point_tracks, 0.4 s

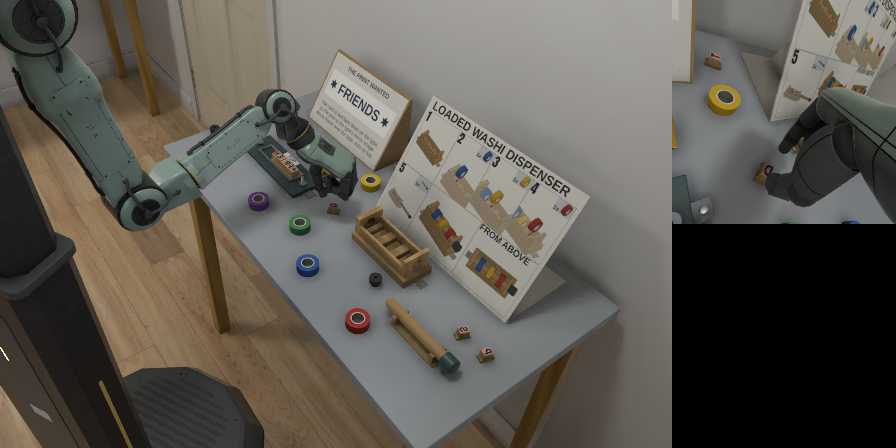R -4 -73 1432, -1 72 69, 98 15 -15, 17, tips 20 30 149, 21 82 150, 8 52 89, -13 48 79. Base. Camera 996, 1 -73 -69
0: (333.7, 150.2, 1.350)
1: (325.5, 190.5, 1.435)
2: (341.2, 192.9, 1.430)
3: (0.020, 0.030, 0.149)
4: (0.021, 0.082, 0.150)
5: (0.008, 0.052, 0.089)
6: (-0.013, 0.048, 0.079)
base: (0.000, 0.000, 0.000)

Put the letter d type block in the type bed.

0: (333.5, 153.3, 1.355)
1: (325.4, 193.2, 1.441)
2: (340.9, 195.9, 1.435)
3: (0.020, 0.031, 0.149)
5: (0.007, 0.052, 0.089)
6: (-0.013, 0.048, 0.080)
